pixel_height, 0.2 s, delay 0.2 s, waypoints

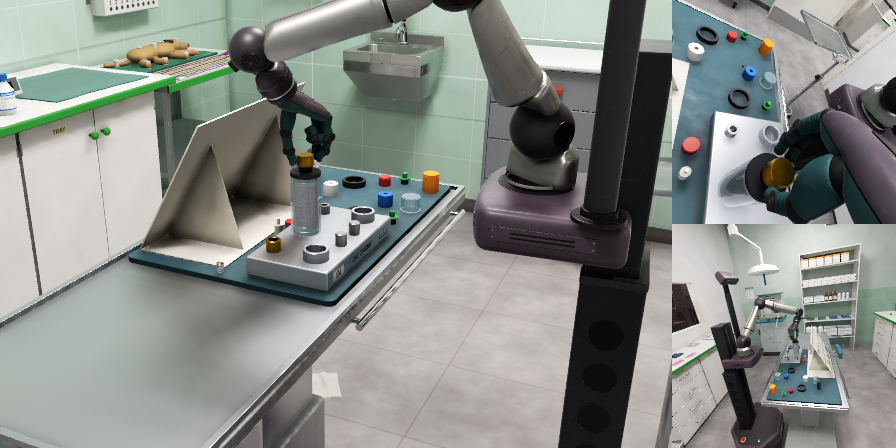R -56 429 1407, 0 100 0, 81 0 59, 36, tips 15 21 124, 23 73 126, 6 72 125, -10 40 65, -21 40 58. Base. Camera 635, 0 37 93, 100 0 0

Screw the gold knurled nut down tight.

R304154206500500500499t500500500i500500500m500500500r500500501l500499502 B500500500
